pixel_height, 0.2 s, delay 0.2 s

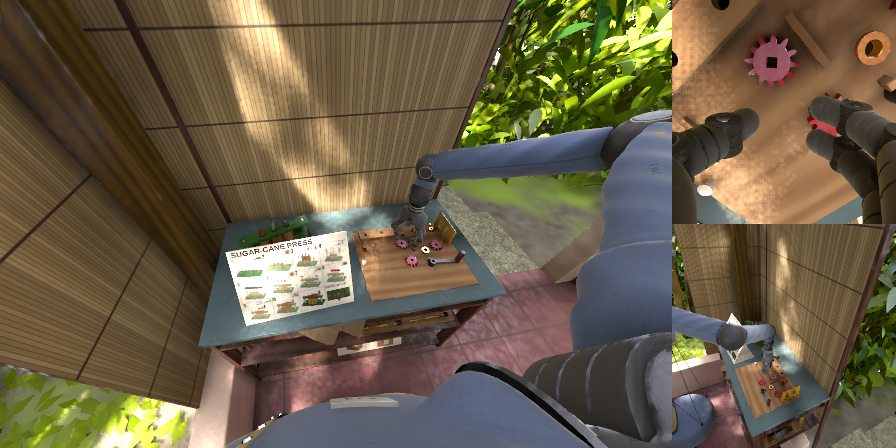R 307 763 646, 0 100 0, 81 0 -58, 39, tips 0 -32 177, 15 30 178, -15 30 178. Base. Head -13 46. Camera 872, 0 72 69, 100 0 0

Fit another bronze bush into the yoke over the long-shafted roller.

R422241085501494500501t500500500i500500500m500500500 B500500500 E501500
